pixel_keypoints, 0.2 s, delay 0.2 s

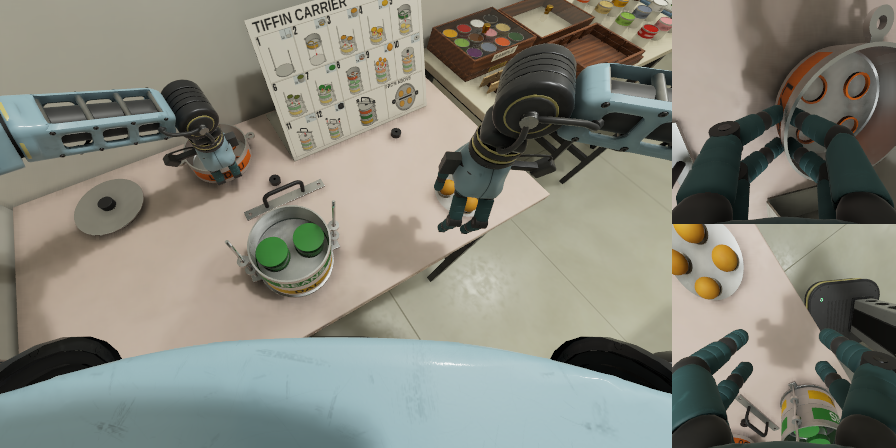R 199 -32 481, 0 45 89, -8 89 -45, 65, tips 19 -41 131, 19 41 131, -19 41 131, -19 -41 131. L -257 -127 664, -11 25 96, -45 -87 18, 0, tips 18 5 131, 19 -6 130, -19 -5 130, -19 6 131. Base. Head 0 63. Camera 575, 0 -45 -89

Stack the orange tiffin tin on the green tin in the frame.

R648402500612438502617506497t500500500i500501500m500500500r500500500 L368356426384397439387409438t501466473i500543457m500543455r500456454 B500500500 E500499
